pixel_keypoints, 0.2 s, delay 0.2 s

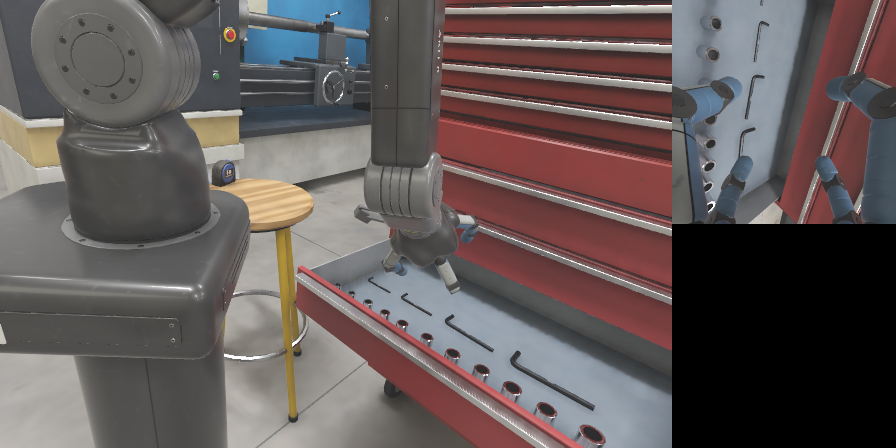R 161 49 652, 34 37 86, 87 -47 -14, 100, tips 0 -58 147, 58 0 147, 0 58 146, -58 0 146. Camera 1035, 8 -91 -40

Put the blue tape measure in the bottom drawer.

R551433683529515627587475660t500500500i500500500m500500500r500500500
